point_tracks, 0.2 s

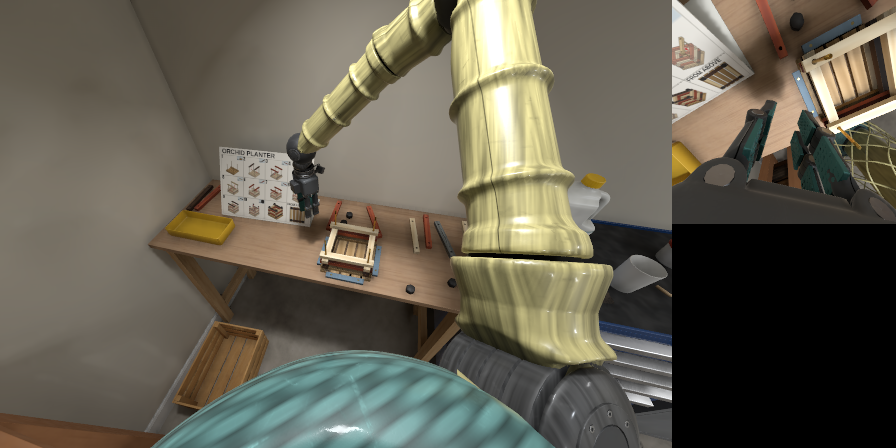R -97 -56 862, 1 70 72, 55 59 -58, 31. Base. Head -27 46. Camera 782, 0 -69 -72
0: (304.5, 179.4, 0.776)
1: (304.4, 203.3, 0.877)
2: (311.5, 211.4, 0.847)
base: (0.000, 0.000, 0.000)
head: (-0.472, 0.803)

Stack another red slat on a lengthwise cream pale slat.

0: (298.4, 174.2, 0.797)
1: (297.5, 198.5, 0.896)
2: (306.6, 205.1, 0.871)
